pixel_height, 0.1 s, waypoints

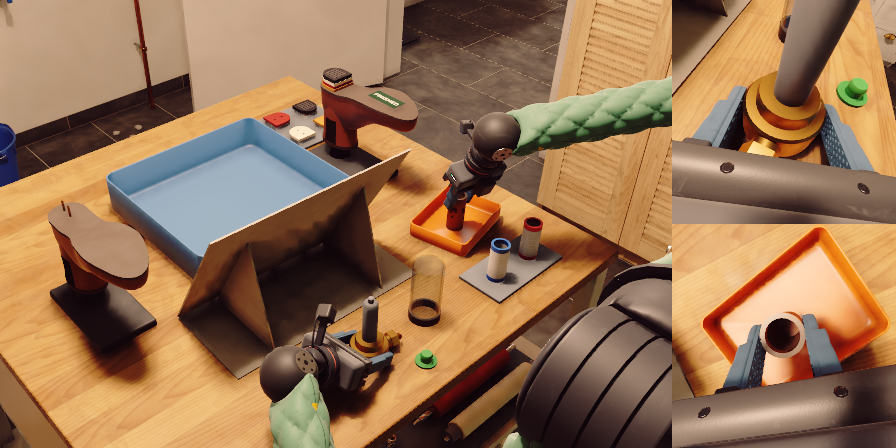R 254 918 1302, -20 92 35, 86 0 51, 35. L 61 972 940, 61 42 68, 75 0 -67, 68. Camera 993, 0 60 80, 100 -1 0

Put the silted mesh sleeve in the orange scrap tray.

R457199074500500500523 L367348019501499500490
